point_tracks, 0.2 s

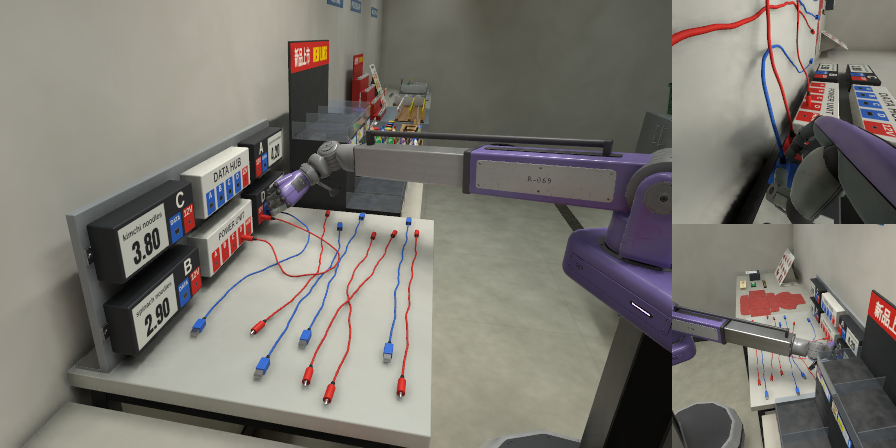R -181 -33 1242, -76 49 43, -25 40 -88, 0, tips 20 35 104, 19 59 103, 7 32 70, -8 29 64, -17 31 57. Base. Camera 1354, 2 -92 -39
0: (300.6, 188.1, 1.190)
1: (270.2, 209.5, 1.251)
2: (267.5, 212.3, 1.233)
3: (0.020, 0.035, 0.104)
4: (0.019, 0.059, 0.103)
5: (0.007, 0.032, 0.070)
6: (-0.008, 0.029, 0.064)
7: (-0.017, 0.031, 0.057)
base: (0.000, 0.000, 0.000)

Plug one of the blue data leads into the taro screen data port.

0: (297.9, 188.4, 1.191)
1: (267.6, 210.0, 1.251)
2: (264.9, 212.7, 1.233)
3: (0.021, 0.061, 0.084)
4: (0.025, 0.035, 0.084)
6: (-0.008, 0.029, 0.063)
7: (-0.016, 0.031, 0.057)
